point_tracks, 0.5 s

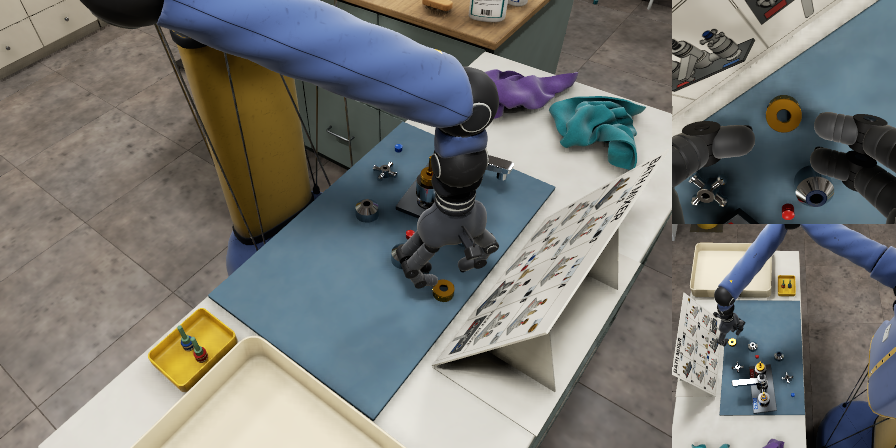R 194 85 993, 7 67 74, -97 22 -10, 43, tips 0 -34 159, 15 32 160, -15 32 160. Camera 885, -7 -67 -74
0: (450.4, 226.4, 0.904)
1: (461.9, 267.2, 0.996)
2: (427.9, 275.2, 0.990)
3: (0.000, -0.034, 0.159)
4: (0.015, 0.032, 0.160)
5: (-0.015, 0.032, 0.160)

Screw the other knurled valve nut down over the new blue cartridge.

0: (447.3, 246.9, 0.944)
1: (458.6, 284.3, 1.037)
2: (426.0, 292.1, 1.030)
4: (0.015, 0.032, 0.161)
